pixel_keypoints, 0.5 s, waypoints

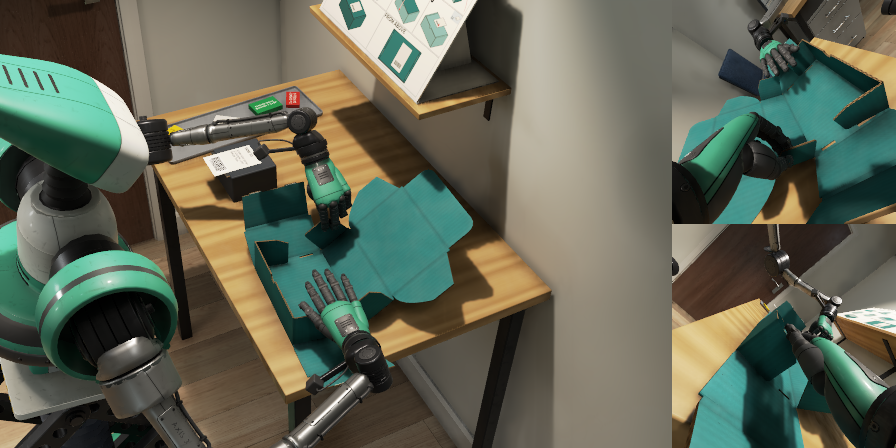R -6 199 1632, -6 21 98, -42 -89 17, 26, tips 52 105 74, 26 138 103, 4 154 102, -17 145 97, -40 123 85. L -19 -2 1776, 12 70 70, -39 -62 69, 0, tips 15 -40 124, 24 -53 125, 6 -53 125, -10 -40 65, -22 -39 59. Base. Camera 1255, 2 -75 -66

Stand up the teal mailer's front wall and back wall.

R499648505502676504491639505t499496506i501505494m501500500r500500500l500500500 L465447496478500497482508498t504470486i497514494m499515492r500500494l501499496 B500500500
